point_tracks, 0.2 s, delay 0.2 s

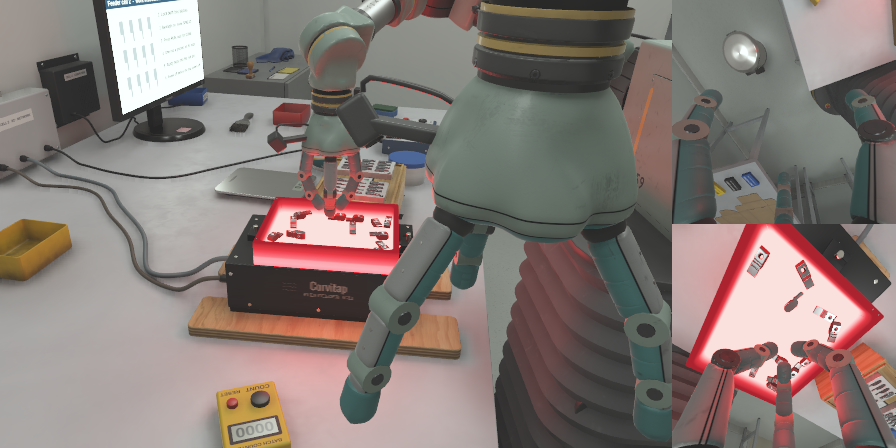R -10 -33 838, -2 89 45, 0 -45 89, 19, tips 0 -17 146, 15 9 147, -15 9 147. L 85 70 293, -2 89 45, 5 -45 89, 142, tips 0 82 147, 71 -41 147, -71 -41 147. Base. Camera 517, 2 -89 -45
0: (330.2, 129.2, 0.784)
1: (328.9, 207.6, 0.820)
2: (329.1, 197.6, 0.855)
3: (0.000, -0.017, 0.146)
4: (0.015, 0.009, 0.147)
5: (-0.015, 0.009, 0.147)
10: (528.0, 140.6, 0.240)
11: (463.4, 271.3, 0.366)
12: (528.0, 474.7, 0.221)
13: (0.000, 0.082, 0.147)
14: (0.071, -0.041, 0.147)
15: (-0.071, -0.041, 0.147)
base: (0.000, 0.000, 0.000)

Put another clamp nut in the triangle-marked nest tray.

0: (303.7, 133.3, 0.771)
1: (294.4, 211.0, 0.813)
2: (312.6, 204.0, 0.838)
10: (528.3, 140.0, 0.240)
11: (463.8, 271.0, 0.366)
12: (528.6, 473.8, 0.221)
